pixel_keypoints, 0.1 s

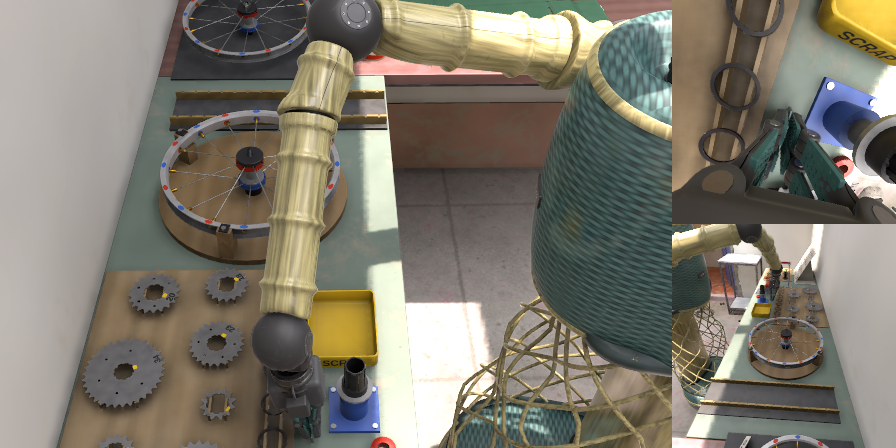R -43 322 1220, 15 68 72, 99 -15 -6, 4. Base. Camera 1130, 0 -70 -72

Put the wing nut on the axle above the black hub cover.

R460731499467790499478788499
